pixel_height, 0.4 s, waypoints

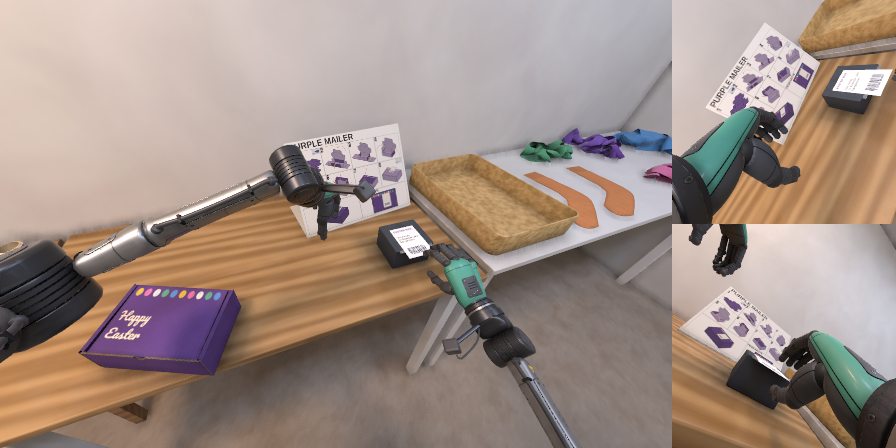R 237 477 402, -26 50 82, -17 -86 48, 40, tips 15 19 124, 21 74 126, 4 74 125, -12 75 122, -27 77 109. L -18 361 422, 1 100 7, -25 7 -97, 56, tips 15 -12 124, 21 -82 125, 4 -83 125, -13 -83 121, -28 -84 109. Base. Head 0 35. Camera 561, 0 65 76, 100 0 0

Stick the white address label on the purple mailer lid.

R420253078500500500486t500507500i500490500m500491500r500490500l500491500 L327222200499500500501t500500500i500500500m500500500r500501500l500500500 B500500500 E501501
